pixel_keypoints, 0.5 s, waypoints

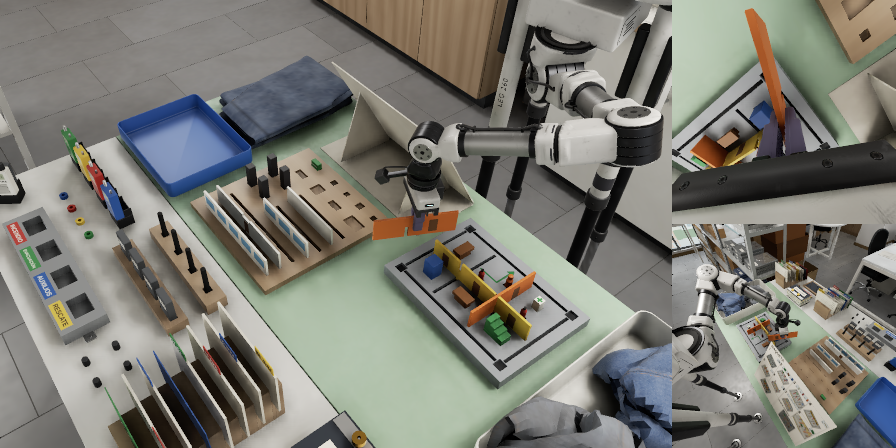R 178 -2 1396, -1 70 71, -18 -70 69, 5. Base. Camera 1138, 0 -70 -71

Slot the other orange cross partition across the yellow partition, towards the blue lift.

R643466482637529486631522481
